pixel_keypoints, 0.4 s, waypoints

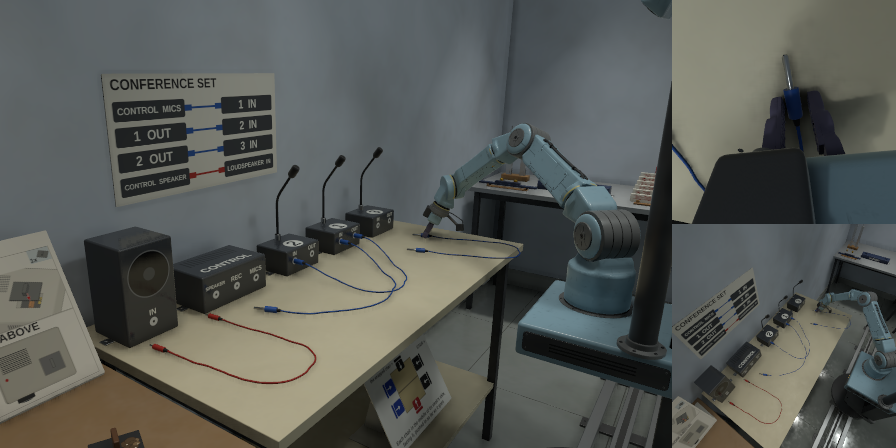R 316 36 1891, -41 84 35, 24 -27 93, 23. Base. Camera 568, 0 -96 -27

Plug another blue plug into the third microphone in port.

R604470500587515506589512494
